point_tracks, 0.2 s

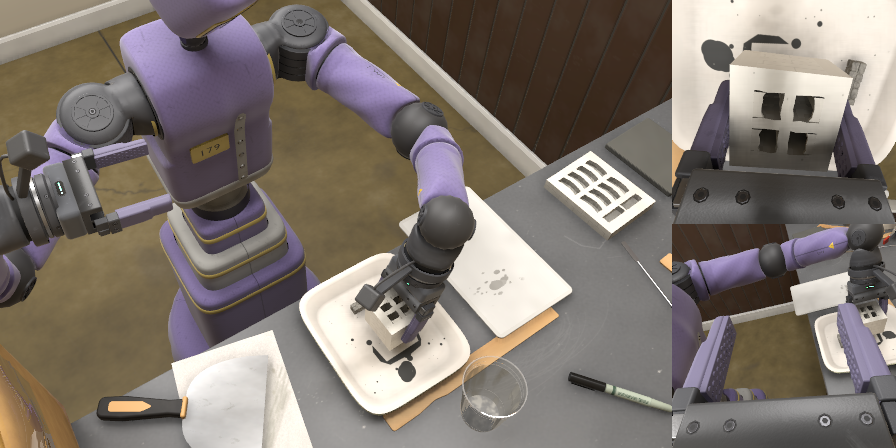R -195 -49 650, 88 -32 35, 46 76 -46, 68. L 79 124 854, -28 71 65, -56 -67 49, 58. Camera 835, 0 -59 -81
0: (24.2, 211.7, 0.608)
1: (133.4, 145.4, 0.670)
2: (160.6, 207.6, 0.630)
10: (426.8, 254.7, 0.777)
11: (376.5, 293.6, 0.873)
12: (411.1, 336.0, 0.835)

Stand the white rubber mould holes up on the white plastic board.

0: (24.4, 211.5, 0.608)
1: (133.7, 145.4, 0.670)
2: (160.8, 207.6, 0.630)
10: (427.9, 252.1, 0.772)
11: (378.4, 293.0, 0.867)
12: (410.5, 332.3, 0.832)
